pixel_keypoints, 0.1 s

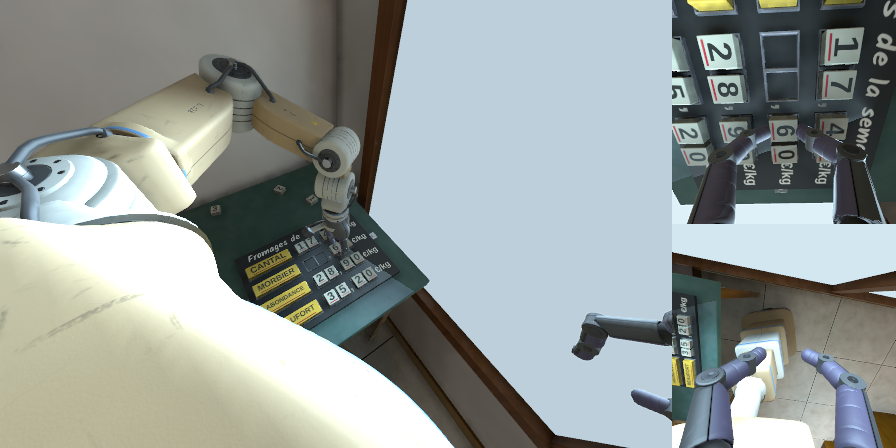R 317 169 252, 1 61 79, 64 61 -47, 40, tips 0 -29 146, 0 28 147. L 0 66 639, 1 62 79, -53 -67 53, 25, tips 0 21 145, 0 -21 146. Base. Head 40 52. Camera 1437, 0 -61 -79

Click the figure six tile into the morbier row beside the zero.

R902703497750690494811758502t500500500i500500500 L499497511496530504501541516t500468483i500545472 B500500500
